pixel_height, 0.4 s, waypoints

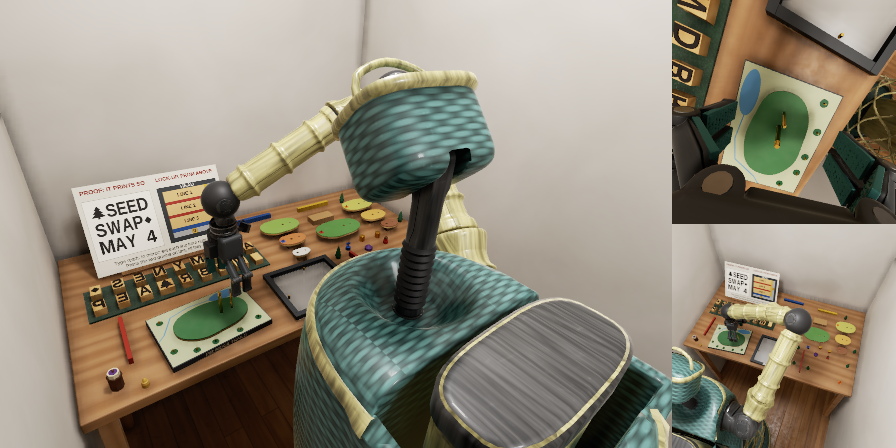R -244 625 794, 0 100 0, 69 0 -73, 112. Base. Camera 740, 2 49 87, 100 -5 0

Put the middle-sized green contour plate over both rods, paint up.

R227268151500501500500 B500500500
